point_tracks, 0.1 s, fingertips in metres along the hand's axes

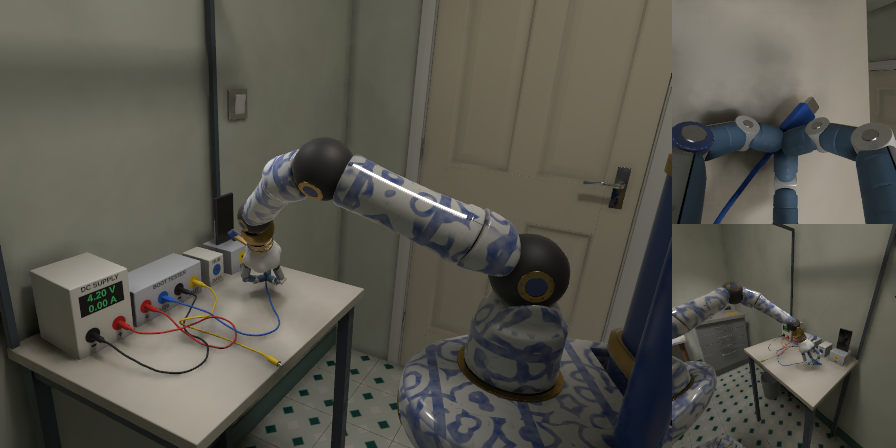R -175 137 1205, -2 61 79, 90 -33 28, 1, tips 0 -9 133, 5 3 131, -8 6 133. Base. Camera 564, 5 -94 -33
0: (260.8, 250.3, 1.110)
1: (262.0, 278.8, 1.202)
2: (269.7, 275.8, 1.208)
3 thumb: (0.000, -0.009, 0.133)
4 index: (0.005, 0.003, 0.131)
5 middle: (-0.008, 0.006, 0.133)
base: (0.000, 0.000, 0.000)

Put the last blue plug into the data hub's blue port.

0: (260.5, 243.2, 1.100)
1: (259.7, 271.5, 1.193)
2: (267.1, 268.4, 1.200)
3 thumb: (0.000, -0.002, 0.128)
4 index: (0.000, 0.000, 0.127)
5 middle: (0.000, 0.000, 0.127)
